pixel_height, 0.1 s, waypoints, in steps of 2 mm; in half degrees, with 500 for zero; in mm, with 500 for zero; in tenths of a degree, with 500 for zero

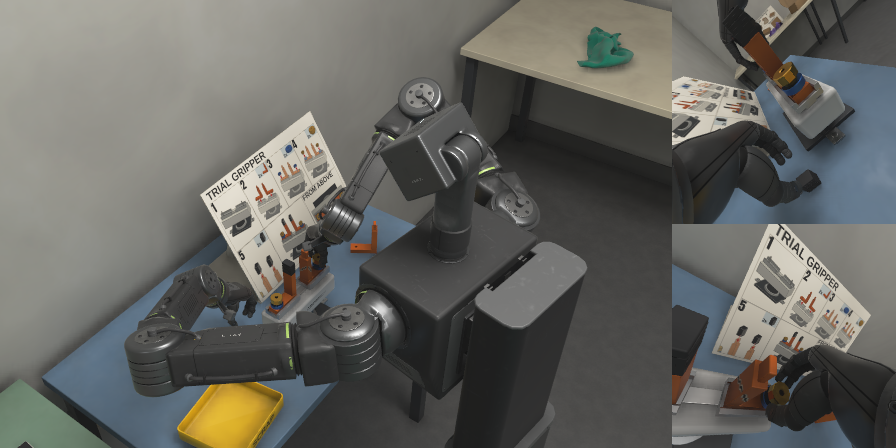R -47 1130 1206, 0 100 -2, -44 1 90, 27, tips 13 20 104, 21 60 105, 5 60 104, -8 34 49, -18 34 44. L -217 1209 1099, 0 100 0, -58 0 -81, 28, tips 12 -19 104, 20 -60 105, 6 -59 105, -8 -34 55, -18 -33 49. Base. Camera 2035, 0 65 76, 100 1 0

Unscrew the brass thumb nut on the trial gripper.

R317256453502534500502t500499500i500500500m500501500r500500503l500499503 L240317413499499500499t500500500i500500500m500500500r500500500l500500499 B500500500
